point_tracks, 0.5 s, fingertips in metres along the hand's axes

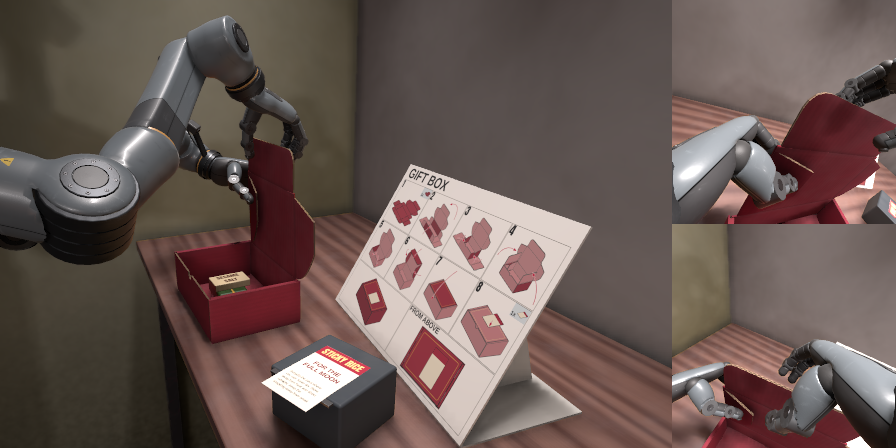R -126 -137 908, -19 80 58, 87 -13 47, 51, tips 17 13 123, 27 81 124, 6 81 124, -16 81 121. L -155 -55 994, 43 68 -60, -87 13 -48, 3, tips 16 -26 123, 23 -45 123, 6 -46 122, -12 -46 120. Base. Camera 429, 2 -96 -29
0: (274.7, 87.1, 0.839)
1: (248.7, 150.3, 0.891)
2: (284.9, 147.9, 0.925)
3 thumb: (0.017, 0.013, 0.123)
4 index: (0.027, 0.081, 0.124)
5 middle: (0.006, 0.081, 0.124)
6 ring: (-0.016, 0.081, 0.121)
10: (240.1, 160.3, 1.066)
11: (253.2, 196.4, 0.989)
12: (263.9, 195.3, 1.000)
13 thumb: (0.016, -0.026, 0.123)
14 index: (0.023, -0.045, 0.123)
15 middle: (0.006, -0.046, 0.122)
16 ring: (-0.012, -0.046, 0.120)
base: (0.000, 0.000, 0.000)

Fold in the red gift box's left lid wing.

0: (307.7, 92.0, 0.739)
1: (274.1, 160.2, 0.796)
2: (313.4, 157.2, 0.830)
10: (240.2, 160.6, 1.066)
11: (254.0, 196.7, 0.989)
12: (263.3, 195.7, 0.999)
13 thumb: (0.021, -0.063, 0.107)
14 index: (0.021, -0.023, 0.110)
15 middle: (0.006, -0.036, 0.116)
16 ring: (-0.012, -0.040, 0.117)
